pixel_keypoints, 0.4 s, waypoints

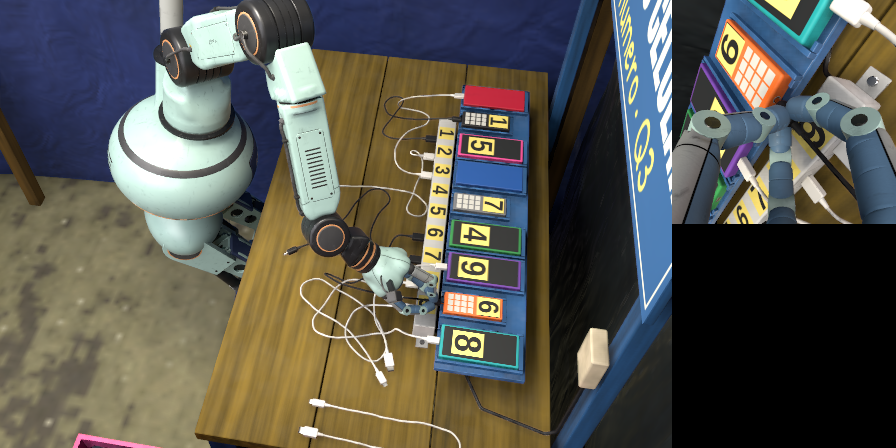R 177 138 1351, 78 50 39, -60 39 70, 2, tips 0 -4 142, 11 4 145, -11 3 145. Base. Camera 1232, -1 -62 -78

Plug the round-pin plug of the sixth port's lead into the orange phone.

R538562501591606502585610500t500502498i487496493m514497493 B500500500
